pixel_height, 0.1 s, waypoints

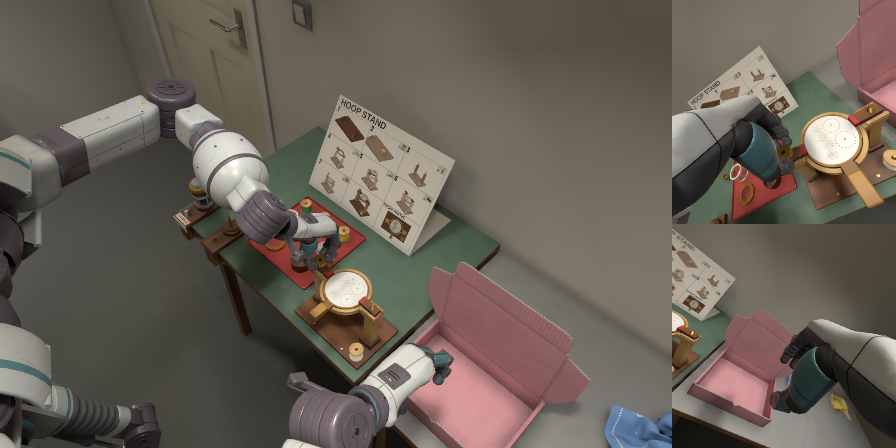R 111 840 369, 31 94 15, 70 -33 64, 56, tips 21 20 153, 30 96 155, 6 96 154. L -64 976 751, 0 100 0, -72 0 -70, 21, tips 21 -37 153, 33 -78 155, 9 -79 154. Base. Camera 1164, -2 75 66, 100 3 0

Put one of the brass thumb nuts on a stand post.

R415387324500500500499t500500500i500500500m500499500 L319259182501501499485t501491498i499504499m500503499 B500500500
